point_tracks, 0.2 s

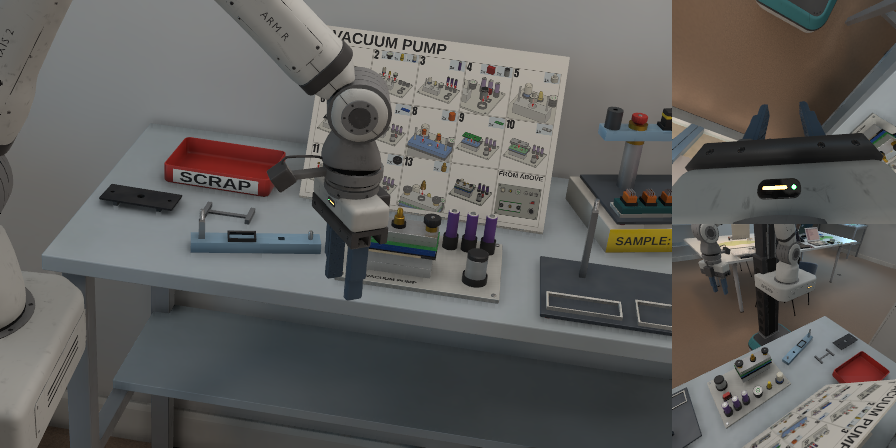R 9 65 1347, -7 88 46, -42 -45 79, 43. Base. Camera 863, 7 -88 -46
0: (350.4, 187.6, 1.291)
1: (354.0, 290.3, 1.322)
2: (331.7, 264.7, 1.372)
base: (0.000, 0.000, 0.000)

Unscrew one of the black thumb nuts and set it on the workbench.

0: (361.0, 168.8, 1.337)
1: (354.4, 268.3, 1.367)
2: (352.7, 244.1, 1.420)
